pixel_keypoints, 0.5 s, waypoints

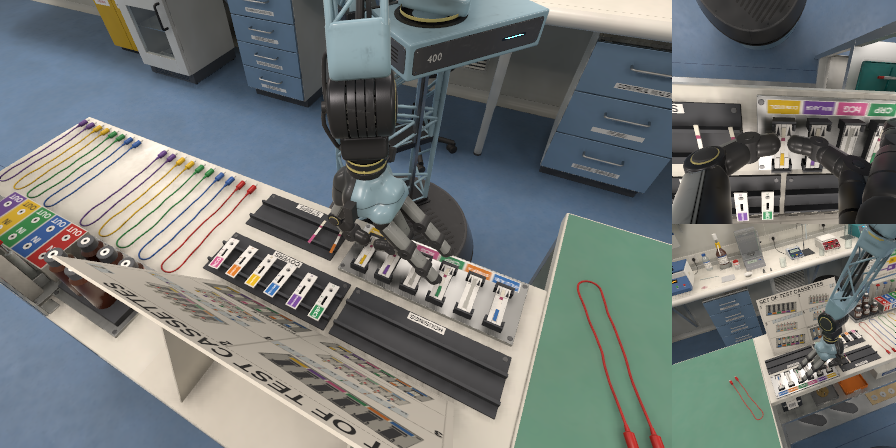R 65 37 682, 11 68 73, 86 30 -41, 7, tips 0 -16 158, 30 125 157, 0 14 160, -30 125 157. Camera 565, -5 -65 -75

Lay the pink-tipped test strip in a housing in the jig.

R507426495507499497522508493t500500500i500500500m500500500r500499500
